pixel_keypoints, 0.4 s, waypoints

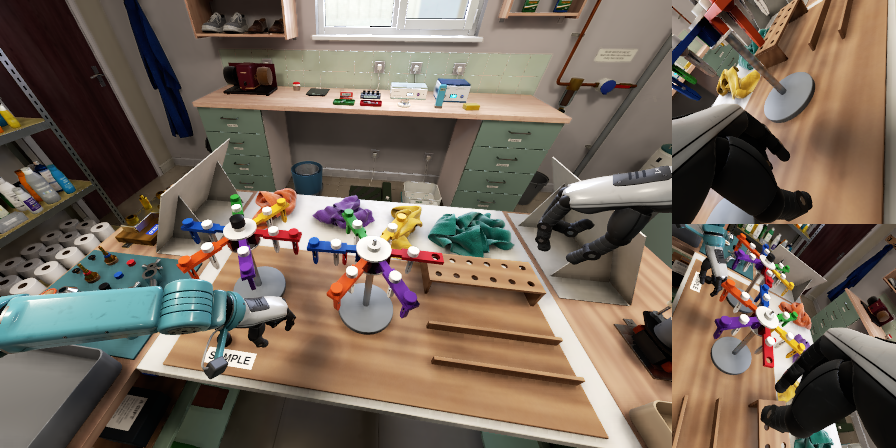R 322 36 355, 0 75 66, -76 -43 49, 9, tips 15 29 124, 15 64 125, 6 43 74. L -129 238 537, 1 76 64, -78 41 -47, 25, tips 15 -19 124, 15 -75 126, 6 -43 74. Base. Head 8 41. Camera 630, 0 -76 -65

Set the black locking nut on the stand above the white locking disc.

R785426500732542503712530497t500500500i500501500m500500500 L369621595377672581396652585t501500500i500500500m500500500 B500500500
